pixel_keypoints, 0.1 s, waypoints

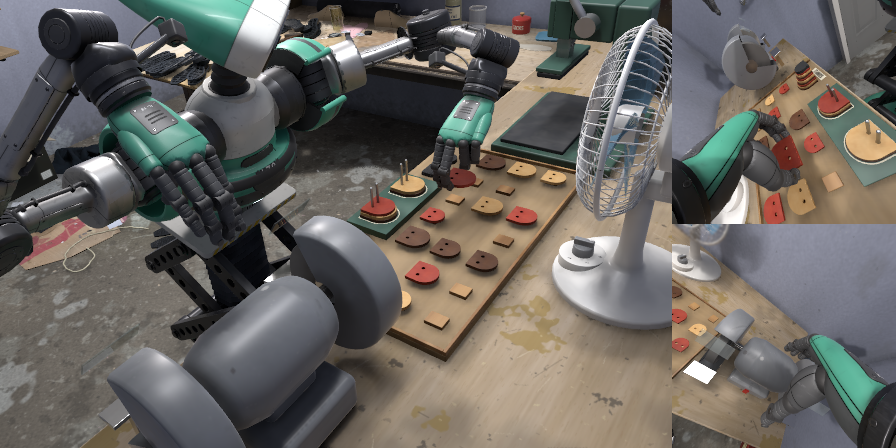R -158 -17 666, 10 81 57, 78 29 -55, 96, tips 15 -12 123, 21 106 124, 4 106 125, -13 107 122, -28 104 102. L 210 -89 1024, 10 83 55, 62 -49 62, 49, tips 15 -14 124, 24 -78 125, 6 -79 125, -9 -41 57, -21 -40 52. Base. Camera 637, -11 -82 -57

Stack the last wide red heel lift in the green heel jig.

R336334501333457500398498499 L585312553593394545578412555t501485498i500507499m500507498r500500500l500500500 B500500500
